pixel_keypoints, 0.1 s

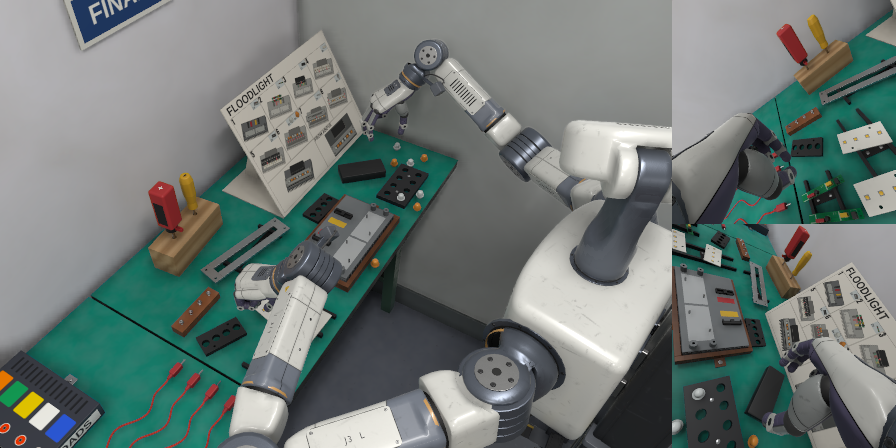R 126 -232 1469, 0 69 72, -97 17 -17, 65, tips 15 7 124, 23 87 126, 6 87 125, -10 40 66, -22 39 60. L -140 150 1095, -9 66 74, 89 38 -24, 1, tips 15 -35 123, 16 -57 124, 6 -44 74, -10 -40 66, -22 -39 59. Base. Camera 1068, 0 -69 -72

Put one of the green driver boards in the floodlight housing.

R551302500565358500531366500t500500500i500500500m500500500r500500500l500500500 L422604519428661517416653518t499503501i499495502m500500501r500500501l500500501
